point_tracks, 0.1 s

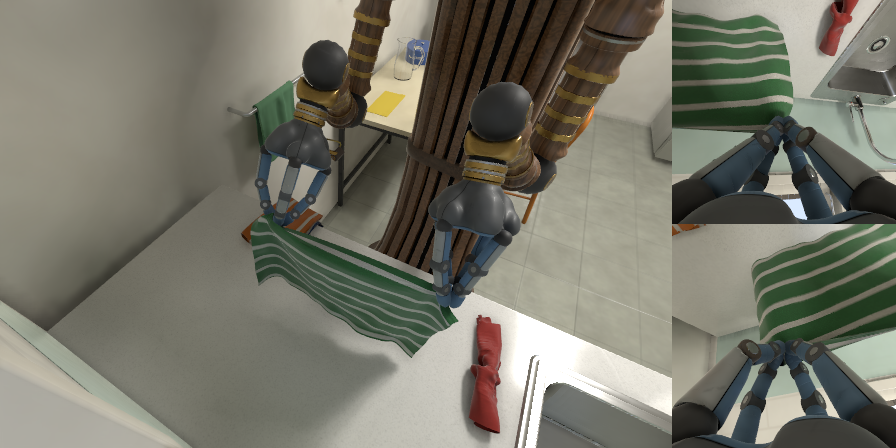R -110 -19 658, -33 92 21, 8 25 -97, 2, tips 0 -10 179, 11 2 181, 2 12 181, -12 -2 180. L 187 110 547, -18 96 20, 85 5 53, 3, tips 0 8 183, 9 -2 183, -1 -14 183, -8 -2 183. Camera 1701, 0 -67 -75
0: (297.2, 153.6, 0.633)
1: (279.0, 212.0, 0.669)
2: (278.0, 214.5, 0.647)
3: (0.000, -0.010, 0.179)
4: (0.011, 0.002, 0.181)
5: (0.002, 0.012, 0.181)
6: (-0.012, -0.002, 0.180)
10: (470.3, 219.3, 0.523)
11: (455.7, 290.8, 0.553)
12: (446.3, 291.6, 0.541)
13: (0.000, 0.008, 0.183)
14: (0.009, -0.002, 0.183)
15: (-0.001, -0.014, 0.183)
16: (-0.008, -0.002, 0.183)

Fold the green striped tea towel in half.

0: (300.4, 150.9, 0.642)
1: (283.2, 208.9, 0.679)
2: (281.6, 210.9, 0.659)
3: (0.000, 0.007, 0.169)
4: (-0.017, 0.000, 0.164)
5: (0.000, -0.015, 0.164)
6: (0.013, 0.000, 0.165)
10: (469.2, 214.4, 0.531)
11: (456.8, 284.9, 0.562)
12: (449.1, 286.2, 0.551)
13: (0.000, -0.015, 0.170)
14: (-0.023, 0.000, 0.165)
15: (0.000, 0.018, 0.163)
16: (0.023, 0.000, 0.165)
